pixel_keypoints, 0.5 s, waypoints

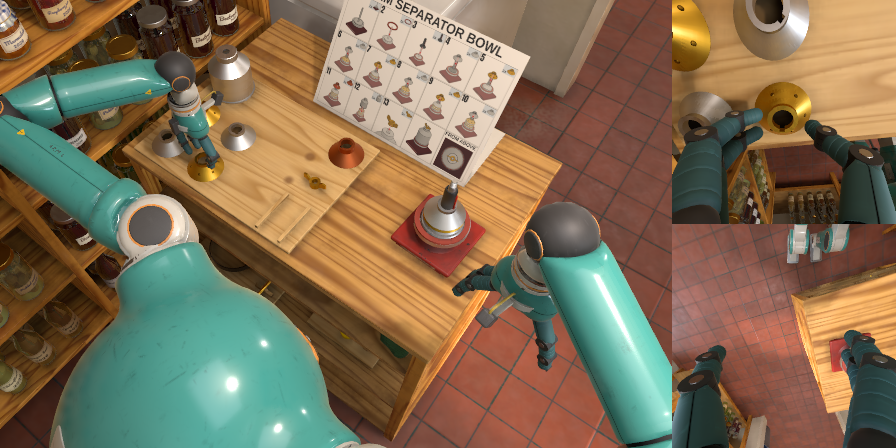R 233 135 785, 0 52 85, -64 -66 40, 126, tips 0 -75 146, 12 74 147, -12 74 147. L -289 -150 1213, 0 52 85, 69 62 -38, 46, tips 0 32 145, 12 -31 146, -12 -31 147. Base. Camera 1814, 0 -52 -85

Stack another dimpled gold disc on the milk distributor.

R691588500 L355346511374411513360392507t500490500i500510500m500510500 B500500500
